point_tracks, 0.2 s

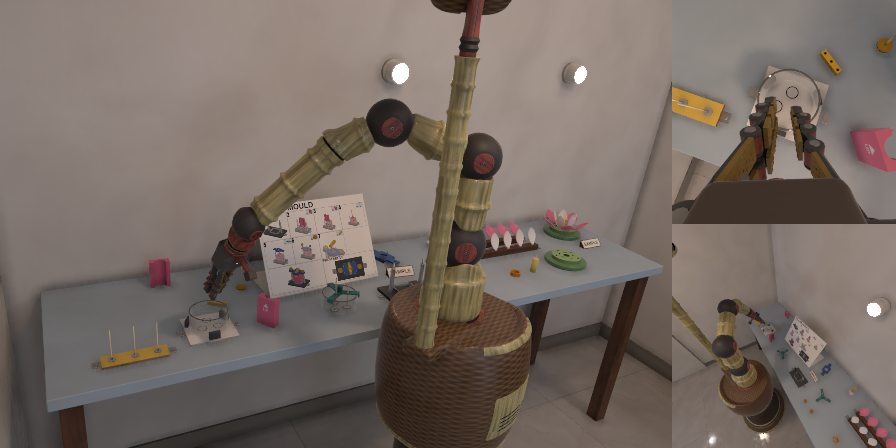R -331 178 1571, -43 64 63, 67 -24 70, 17. Base. Camera 938, 7 -92 -38
0: (228.1, 261.4, 1.495)
1: (209.0, 289.9, 1.558)
2: (219.9, 285.6, 1.583)
base: (0.000, 0.000, 0.000)

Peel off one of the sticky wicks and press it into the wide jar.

0: (207.5, 268.0, 1.460)
1: (187.7, 295.6, 1.524)
2: (199.2, 291.3, 1.550)
